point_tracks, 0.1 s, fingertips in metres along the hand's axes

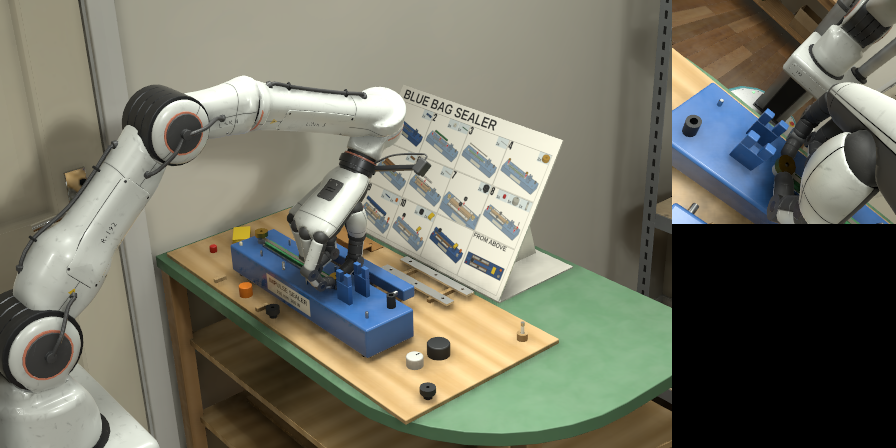R -1 102 1798, 4 90 43, -73 32 -61, 6, tips 21 47 154, 26 85 156, 9 64 89, -15 61 80, -31 59 72. Base. Camera 960, -5 -90 -44
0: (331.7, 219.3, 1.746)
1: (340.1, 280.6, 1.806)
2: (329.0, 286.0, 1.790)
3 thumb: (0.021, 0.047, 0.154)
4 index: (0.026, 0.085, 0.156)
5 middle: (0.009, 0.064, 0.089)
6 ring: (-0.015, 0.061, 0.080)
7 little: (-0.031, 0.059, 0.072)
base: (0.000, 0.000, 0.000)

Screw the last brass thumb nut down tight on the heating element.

0: (331.8, 219.3, 1.746)
1: (339.4, 281.3, 1.803)
2: (330.2, 285.1, 1.792)
3 thumb: (0.026, 0.062, 0.148)
4 index: (0.028, 0.071, 0.149)
6 ring: (-0.015, 0.061, 0.079)
7 little: (-0.030, 0.059, 0.073)
